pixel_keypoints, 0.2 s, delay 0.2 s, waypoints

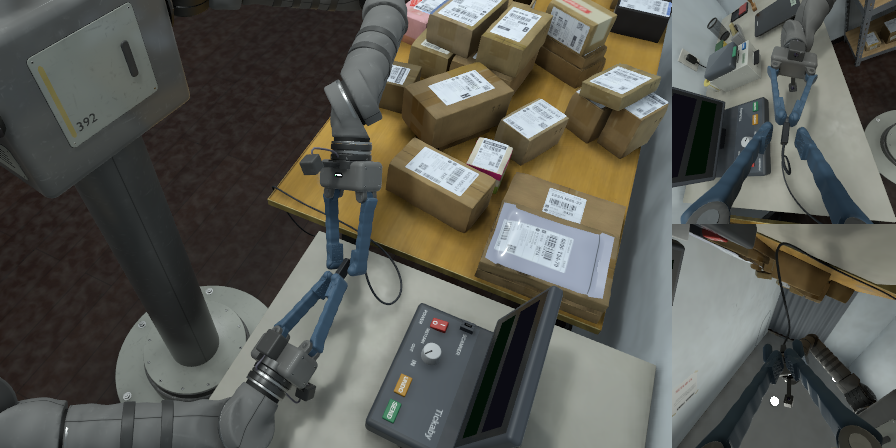R -4 93 846, 54 -78 32, -65 -14 75, 3. L 17 62 856, -4 99 14, -65 -13 74, 35. Camera 878, 0 -62 -79

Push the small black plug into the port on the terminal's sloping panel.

R454683500501588502493584498 L512444500505554485513558515
